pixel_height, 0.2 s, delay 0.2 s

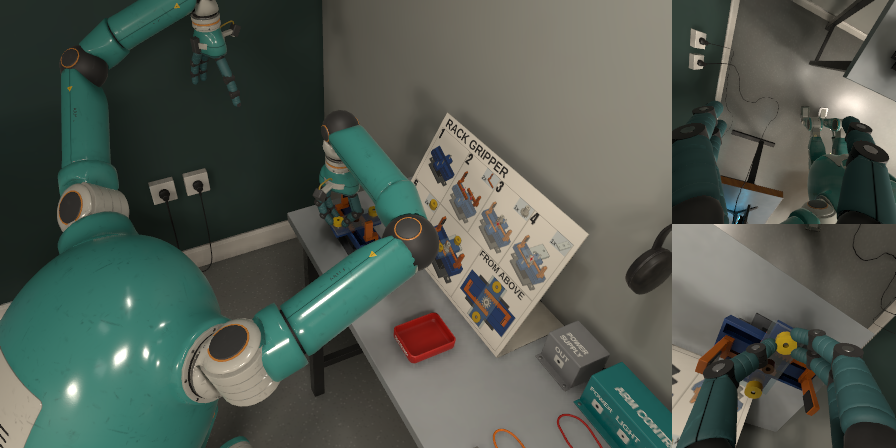R 4 859 951, -1 100 0, -85 -1 53, 13, tips 0 -16 145, 12 15 147, -12 14 146. L -277 677 1200, 0 100 0, 69 0 -72, 126, tips 0 75 145, 12 -74 147, -12 -74 147. Base. Camera 946, 0 68 74, 100 0 0

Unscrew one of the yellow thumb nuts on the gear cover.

R338218089500398499487t500515493i500487495m500488495 L216087270500500500500 B500500500
